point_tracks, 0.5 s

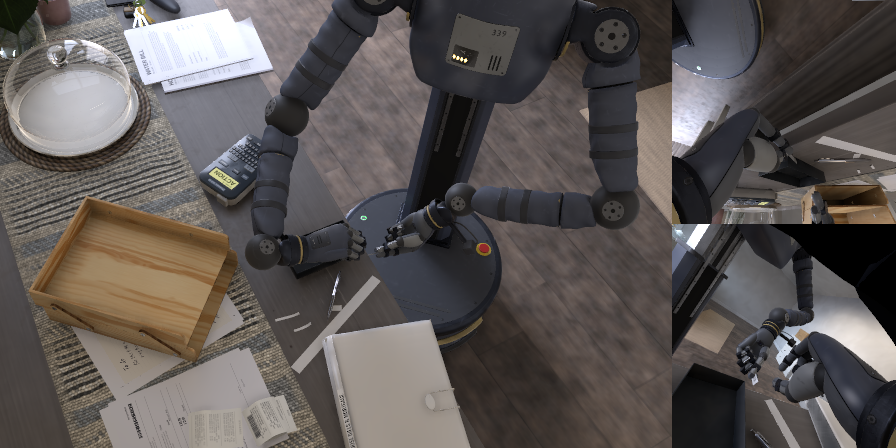R 44 52 1606, 59 31 75, 77 -50 -39, 4, tips 15 33 124, 16 60 125, 6 44 74, -10 40 66, -21 39 60. L 101 66 1686, -93 37 -10, -2 -33 -94, 0, tips 8 -46 122, 18 -45 124, 6 -46 62, -10 -43 56, -22 -42 51. Camera 1433, 7 -57 -82
0: (322.1, 230.5, 1.516)
1: (351.0, 250.0, 1.610)
2: (359.7, 244.5, 1.601)
3: (0.015, 0.033, 0.124)
4: (0.016, 0.060, 0.125)
5: (0.006, 0.044, 0.074)
6: (-0.010, 0.040, 0.066)
7: (-0.021, 0.039, 0.060)
10: (428.0, 232.6, 1.699)
11: (379.9, 250.7, 1.677)
12: (379.6, 253.2, 1.695)
13: (0.008, -0.046, 0.122)
14: (0.018, -0.045, 0.124)
15: (0.006, -0.046, 0.062)
16: (-0.010, -0.043, 0.056)
17: (-0.022, -0.042, 0.051)

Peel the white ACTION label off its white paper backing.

0: (321.9, 230.4, 1.516)
1: (350.9, 249.9, 1.611)
2: (359.5, 244.5, 1.601)
4: (0.015, 0.061, 0.125)
10: (418.8, 232.8, 1.677)
11: (370.0, 251.1, 1.655)
12: (369.8, 253.7, 1.673)
13: (0.015, -0.044, 0.124)
14: (0.017, -0.049, 0.125)
15: (0.006, -0.044, 0.070)
16: (-0.010, -0.041, 0.062)
17: (-0.021, -0.040, 0.056)
